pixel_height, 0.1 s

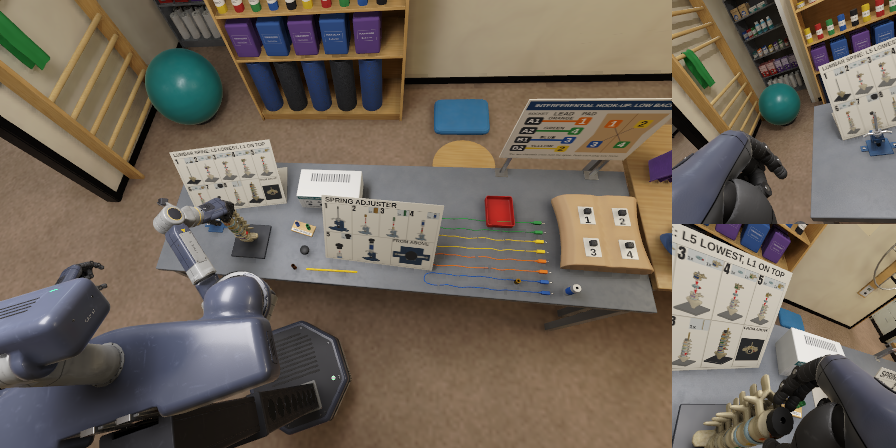R -544 1029 498, 0 100 0, 61 0 79, 34, tips 15 22 124, 24 71 125, 6 72 126, -10 41 62, -22 40 56. L -901 962 279, 20 95 24, 30 17 -94, 30, tips 15 -16 124, 15 -78 125, 7 -43 74, -10 -40 66, -21 -39 59. Base. Camera 1305, -12 91 40, 99 14 0

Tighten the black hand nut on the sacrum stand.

R223216276500446500500t500500500i500500500m500500500r500500502l500500502 L100275343500500500501t500500500m500500500r500500500l500500500 B500500500
